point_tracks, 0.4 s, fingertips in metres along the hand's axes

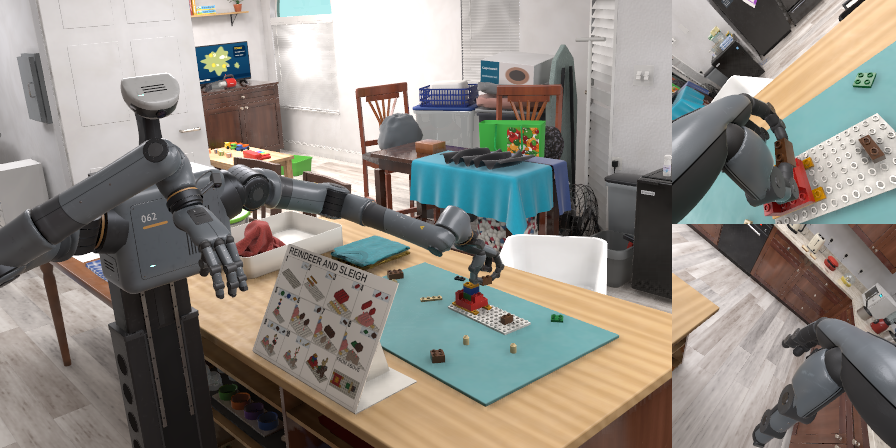R -209 97 1259, 8 95 30, 63 19 -76, 96, tips 17 -13 122, 29 106 123, 6 107 125, -18 107 121. L 410 158 1923, 7 95 30, -79 24 -57, 14, tips 16 -25 108, 26 -66 110, 6 -45 63, -13 -42 56. Base. Camera 862, -8 -95 -30
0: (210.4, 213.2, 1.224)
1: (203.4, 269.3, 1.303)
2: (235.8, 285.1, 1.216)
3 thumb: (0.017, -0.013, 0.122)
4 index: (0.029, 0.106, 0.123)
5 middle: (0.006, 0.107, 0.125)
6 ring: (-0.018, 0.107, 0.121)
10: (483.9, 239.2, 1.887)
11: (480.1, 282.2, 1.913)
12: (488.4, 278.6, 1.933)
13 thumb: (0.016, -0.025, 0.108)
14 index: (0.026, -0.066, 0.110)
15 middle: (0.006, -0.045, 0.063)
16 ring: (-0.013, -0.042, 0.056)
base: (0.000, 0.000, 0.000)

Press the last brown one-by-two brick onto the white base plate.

0: (210.4, 213.1, 1.223)
1: (203.4, 269.2, 1.303)
2: (235.8, 285.0, 1.216)
10: (491.9, 262.6, 1.865)
11: (490.0, 305.0, 1.896)
12: (494.5, 302.6, 1.908)
13 thumb: (0.019, -0.041, 0.102)
14 index: (0.025, -0.049, 0.101)
